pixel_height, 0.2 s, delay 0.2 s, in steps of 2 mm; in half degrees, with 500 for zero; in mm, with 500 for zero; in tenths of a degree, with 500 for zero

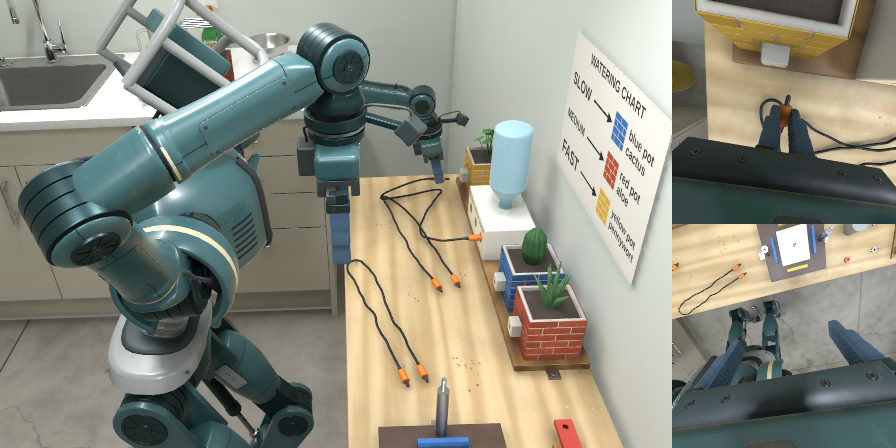R -13 443 657, 0 100 0, 0 0 -100, 110. L 223 829 1429, 22 97 -3, -9 -1 -100, 12. Base. Camera 1744, -2 56 83, 100 4 0

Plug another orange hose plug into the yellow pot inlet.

R340224650 L441175455501490500488 B500500500
